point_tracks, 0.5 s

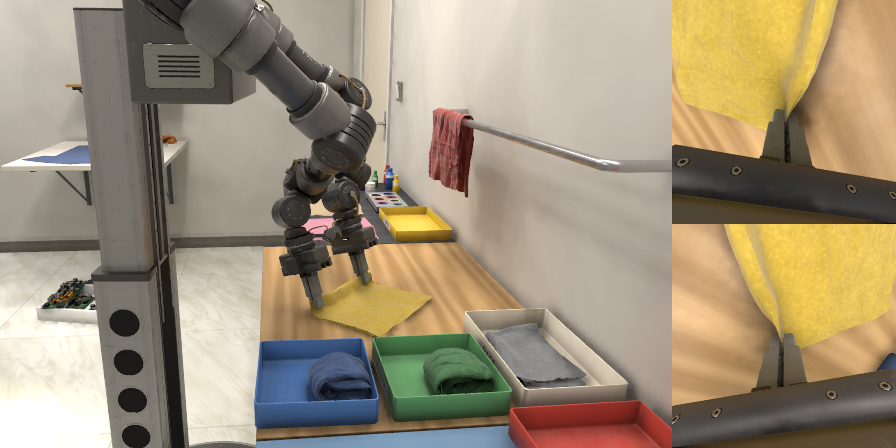R -43 173 1246, 27 96 6, 75 -17 -64, 3. L 68 134 1389, 27 96 6, -75 17 64, 2. Base. Camera 537, 1 -96 -28
0: (300.9, 249.4, 1.239)
1: (312.1, 301.8, 1.253)
2: (319.5, 301.0, 1.238)
10: (349.5, 230.5, 1.382)
11: (359.0, 277.7, 1.397)
12: (366.1, 276.7, 1.382)
base: (0.000, 0.000, 0.000)

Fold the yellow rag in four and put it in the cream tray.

0: (301.0, 249.0, 1.239)
1: (308.0, 301.8, 1.261)
2: (323.7, 300.1, 1.231)
10: (349.9, 230.1, 1.381)
11: (354.9, 277.9, 1.404)
12: (370.4, 275.9, 1.373)
